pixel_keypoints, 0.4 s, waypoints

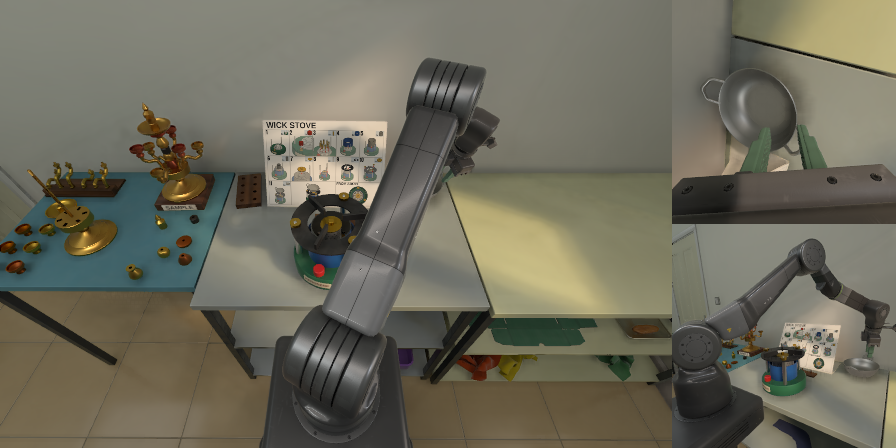R 350 -164 995, -11 40 91, 30 89 -35, 31. Base. Head 0 48. Camera 1575, 0 -67 -75

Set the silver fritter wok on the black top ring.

R628392550600415535610433546
